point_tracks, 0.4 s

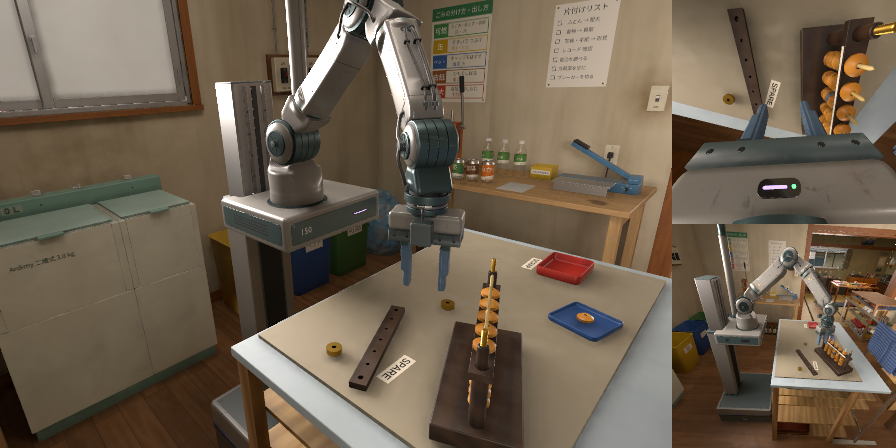R 147 92 672, 4 94 33, 92 10 -38, 46. Base. Camera 489, -4 -94 -33
0: (425.9, 209.7, 0.632)
1: (403.7, 275.7, 0.685)
2: (443.8, 281.6, 0.660)
base: (0.000, 0.000, 0.000)

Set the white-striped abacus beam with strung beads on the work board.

0: (480.4, 189.5, 0.570)
1: (451.4, 263.8, 0.622)
2: (497.8, 269.8, 0.597)
